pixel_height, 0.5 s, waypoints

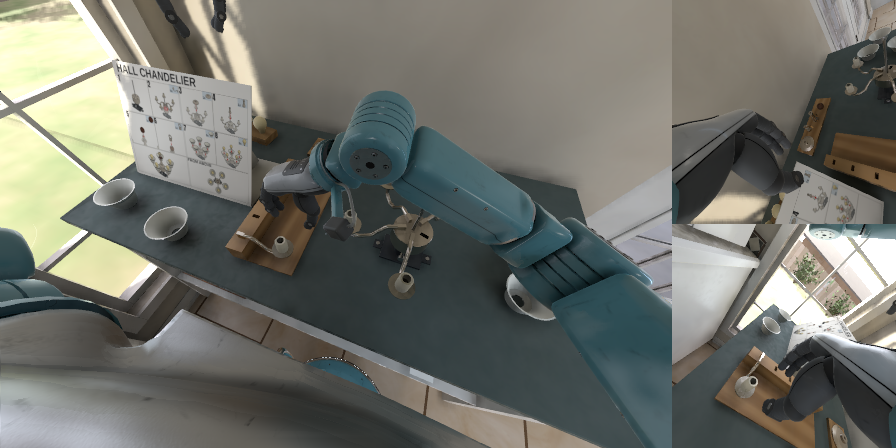R -78 321 236, -10 99 5, -90 -11 42, 48, tips 15 15 124, 21 78 125, 4 79 126. L -223 118 477, 0 100 0, -83 0 -56, 38, tips 15 -20 124, 21 -74 125, 4 -74 125. Base. Head 20 56. Camera 507, 0 83 56, 100 0 0

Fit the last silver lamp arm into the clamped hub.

R277234113501488501501t500500500i500500500m500500500 L199023388500500500501t500500500i500500500m500500500 B500500500
